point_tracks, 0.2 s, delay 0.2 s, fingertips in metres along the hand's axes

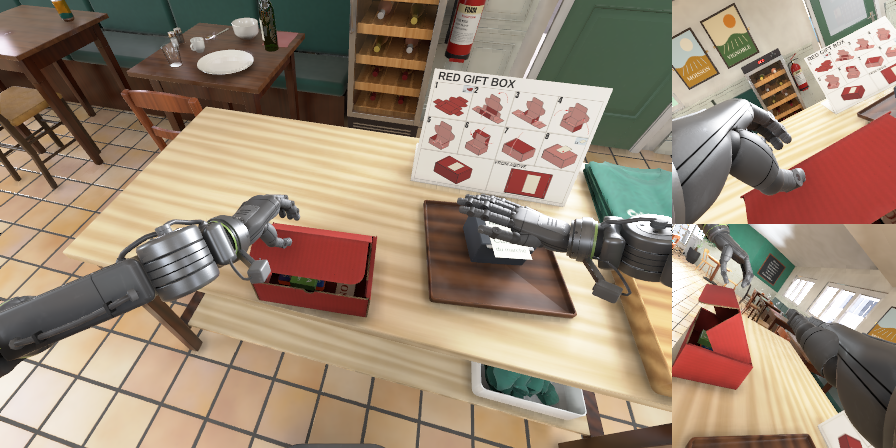R 259 38 538, -49 40 78, -68 -73 -6, 25, tips 47 87 62, 23 121 81, 4 129 86, -15 121 82, -34 103 72. L -78 8 527, 40 32 86, -19 95 -26, 32, tips 13 -19 104, 17 -62 105, 4 -63 105, -11 -64 102, -23 -66 92. Base. Head 0 50. Camera 1417, 0 -64 -77
0: (558.6, 216.2, 0.445)
1: (494.1, 254.4, 0.540)
2: (477.0, 235.4, 0.537)
3 thumb: (0.047, 0.087, 0.062)
4 index: (0.023, 0.121, 0.081)
5 middle: (0.004, 0.129, 0.086)
6 ring: (-0.015, 0.121, 0.082)
7 little: (-0.034, 0.103, 0.072)
10: (242.3, 200.8, 0.423)
11: (285.1, 242.5, 0.520)
12: (292.2, 213.4, 0.533)
13 thumb: (0.013, -0.019, 0.104)
14 index: (0.017, -0.062, 0.105)
15 middle: (0.004, -0.063, 0.105)
16 ring: (-0.011, -0.064, 0.102)
17 little: (-0.023, -0.066, 0.092)
base: (0.000, 0.000, 0.000)
head: (-0.001, 0.878)

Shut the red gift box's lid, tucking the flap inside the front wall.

0: (558.5, 216.2, 0.446)
1: (494.0, 254.3, 0.540)
2: (477.1, 235.6, 0.537)
3 thumb: (0.047, 0.087, 0.063)
4 index: (0.023, 0.120, 0.081)
7 little: (-0.033, 0.103, 0.071)
10: (256.0, 213.6, 0.440)
11: (298.0, 249.3, 0.538)
12: (303.4, 218.7, 0.550)
13 thumb: (0.012, -0.016, 0.104)
14 index: (0.017, -0.064, 0.105)
